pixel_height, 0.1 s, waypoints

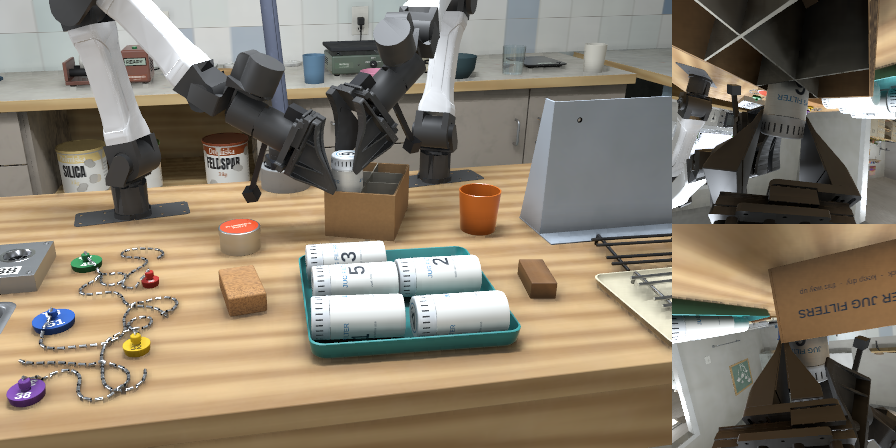R -15 342 997, 87 45 -21, 23 1 97, 2. L 18 308 1022, -66 63 -41, 53 0 -85, 51. Camera 426, 0 38 93, 100 1 0

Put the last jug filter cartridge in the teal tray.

R328187084500501500498 L348146144499501500498
